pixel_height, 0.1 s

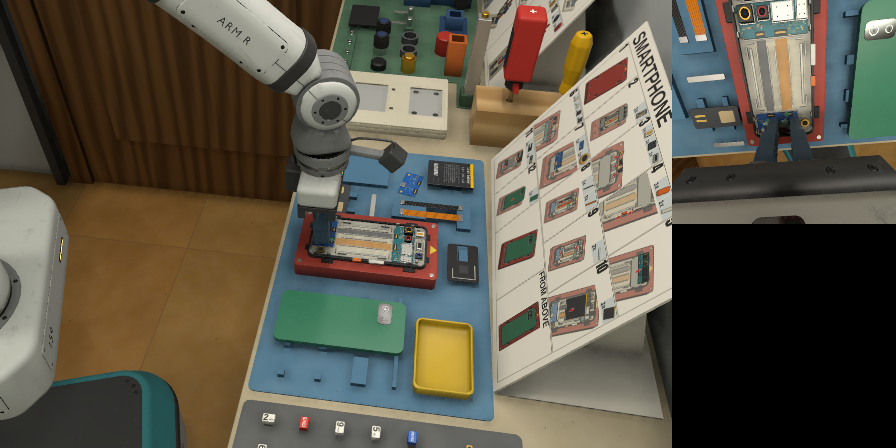R -5 640 600, 1 100 0, -13 0 -99, 14. Base. Camera 681, 1 72 69, 100 -2 0

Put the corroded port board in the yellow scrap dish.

R322229038500500500500 B500500500
